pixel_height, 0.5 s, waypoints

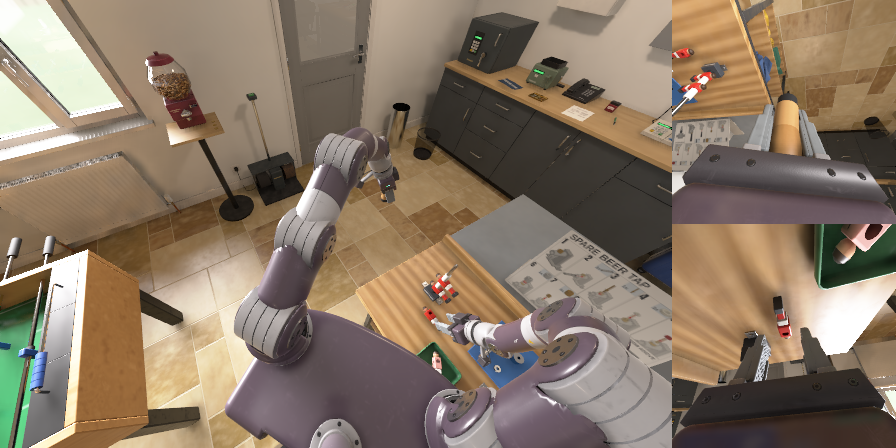R 388 878 217, -25 87 43, -87 -1 -49, 46. L 195 628 599, 34 94 6, -17 0 99, 31. Base. Camera 956, 0 80 60, 100 0 0

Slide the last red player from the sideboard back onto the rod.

R433317023500499500500 L388194327500500500490 B500500500
